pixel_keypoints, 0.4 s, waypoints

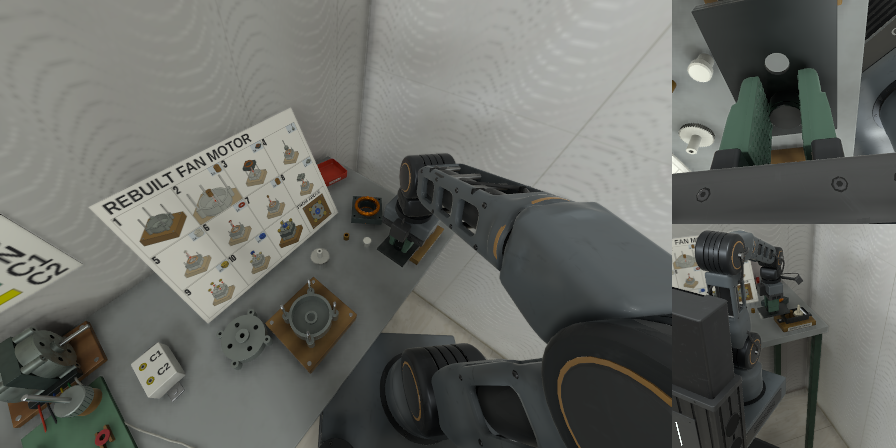R 149 36 552, 1 61 79, 74 53 -41, 22. Base. Camera 551, 0 -62 -79

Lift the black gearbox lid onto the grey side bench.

R559517549546557532553564549 B500500500
